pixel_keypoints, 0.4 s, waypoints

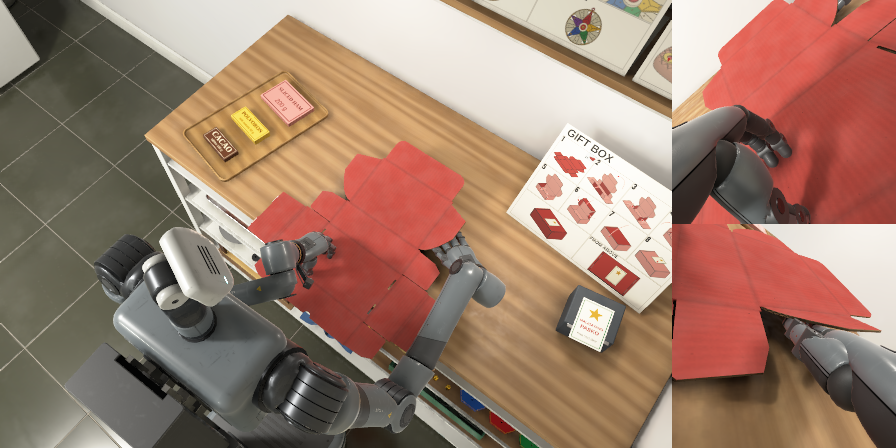R 311 120 1566, 0 32 95, -20 -93 31, 28, tips 58 103 74, 33 143 96, 6 153 102, -22 142 101. L -46 101 1549, 6 46 89, -64 70 -32, 52, tips 17 -11 124, 27 -80 125, 6 -80 124, -16 -81 121. Base. Camera 2245, -3 -48 -88

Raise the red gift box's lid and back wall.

R619535516613568514607539516t500500500i500501499m500500500r499503496 L479530510474571509490546509t503495501i500497501m500497501r500500500 B500500500
